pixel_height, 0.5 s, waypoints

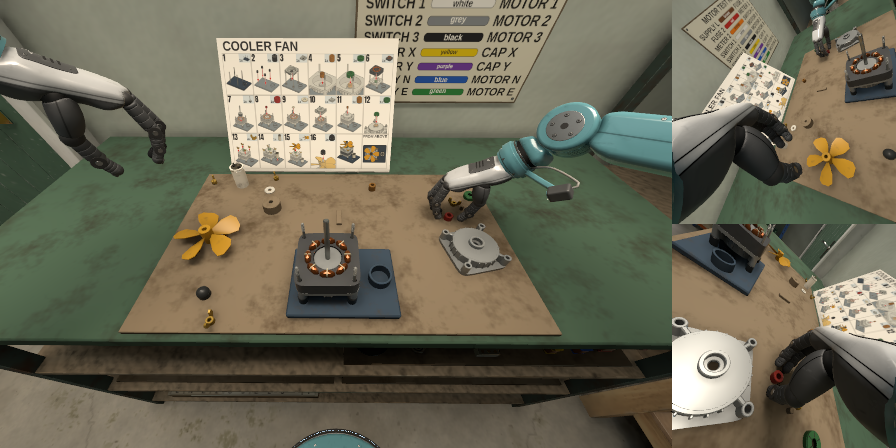R 243 374 365, 0 100 0, -94 0 34, 30, tips 15 24 124, 24 69 126, 6 69 125. L -285 197 299, 0 100 0, -71 0 -70, 35, tips 15 -22 124, 24 -72 125, 6 -72 125. Base. Head 0 48. Camera 398, 0 74 67, 100 0 0

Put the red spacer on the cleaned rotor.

R449213025500500500488t500505500i500492500m500494500 L134159202500500500501t500500500i500500500m500500500 B500500500
